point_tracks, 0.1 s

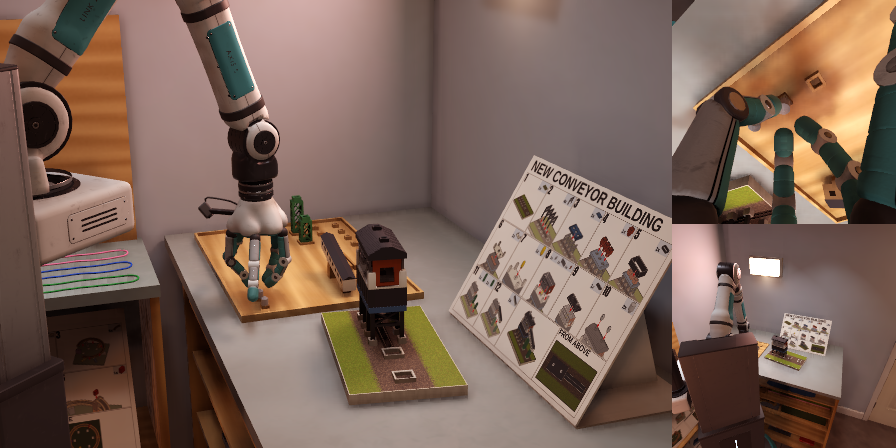R -134 96 1742, 2 95 30, 96 -10 28, 19, tips 0 -17 147, 109 -35 132, 10 14 147, -10 14 146, -113 -37 129. Base. Camera 661, -2 -95 -30
0: (255.9, 212.2, 1.707)
1: (247.9, 278.9, 1.737)
2: (269.4, 276.3, 1.748)
3: (0.000, -0.017, 0.147)
4: (0.109, -0.035, 0.132)
5: (0.010, 0.014, 0.147)
6: (-0.010, 0.014, 0.146)
7: (-0.113, -0.037, 0.129)
base: (0.000, 0.000, 0.000)

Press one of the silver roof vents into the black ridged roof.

0: (255.5, 215.4, 1.708)
1: (247.5, 282.0, 1.739)
2: (269.1, 279.3, 1.750)
3: (0.000, -0.017, 0.146)
4: (0.112, -0.036, 0.129)
5: (0.010, 0.014, 0.146)
7: (-0.112, -0.037, 0.129)
